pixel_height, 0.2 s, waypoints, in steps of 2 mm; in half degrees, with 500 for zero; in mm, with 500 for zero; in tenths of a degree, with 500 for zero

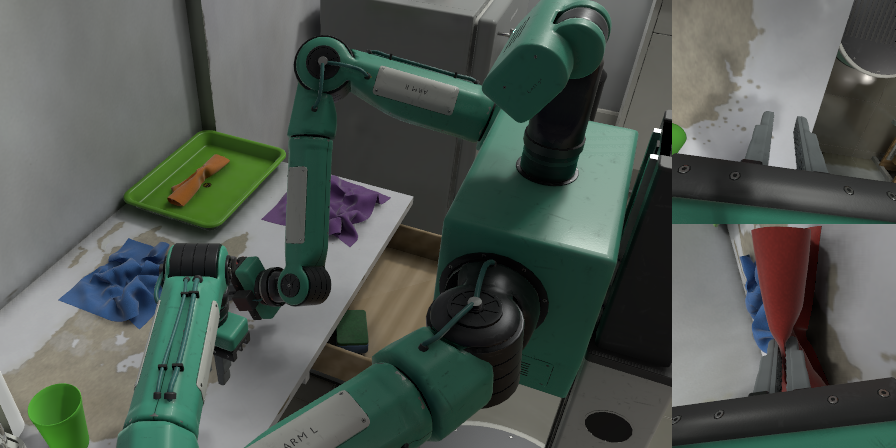R -217 887 913, -82 44 38, 40 90 -17, 6. L -177 810 658, 0 100 0, 91 0 -41, 22. Base. Camera 1692, 0 62 78, 100 -1 0

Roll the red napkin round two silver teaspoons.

R221293400497500495501 B500500500
